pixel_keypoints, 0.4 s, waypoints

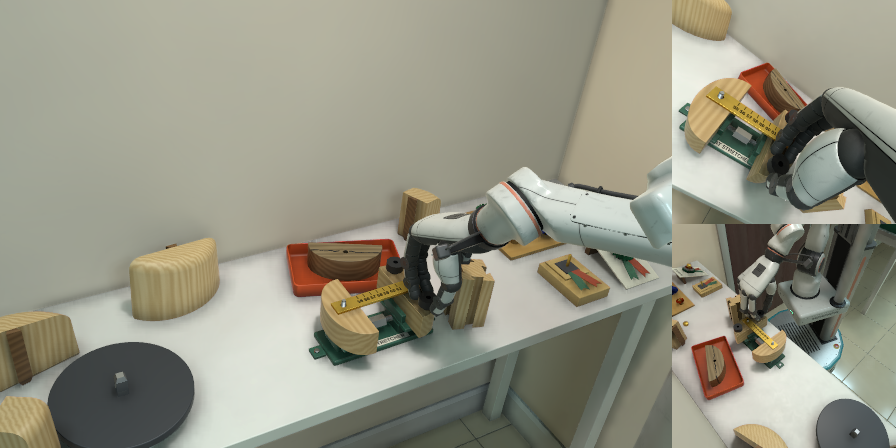R 153 118 1190, -6 81 58, -45 -54 71, 24, tips 21 42 177, 34 88 178, 9 88 178, -14 57 93, -31 56 84. Base. Camera 1681, 6 -82 -57

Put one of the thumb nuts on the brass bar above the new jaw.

R601503489595600495586585485t502518495i499493498m500491497r500500493l502502494 B500500500
